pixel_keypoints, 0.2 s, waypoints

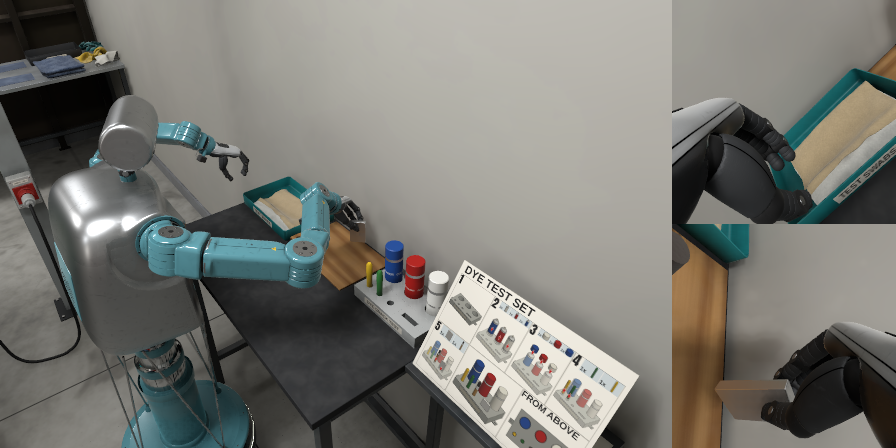R 65 3 1588, 57 70 43, 20 -62 75, 7, tips 15 34 124, 21 56 126, 4 57 125. L -339 -170 1744, 16 76 62, -84 44 -32, 33, tips 15 -23 124, 21 -71 125, 4 -71 125. Base. Camera 1038, -4 -82 -57

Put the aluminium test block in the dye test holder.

R497459487518504488519499483t502517494i499488495m501495497 L391380500393431499409419501t500500500i500500500m500500500 B500500500
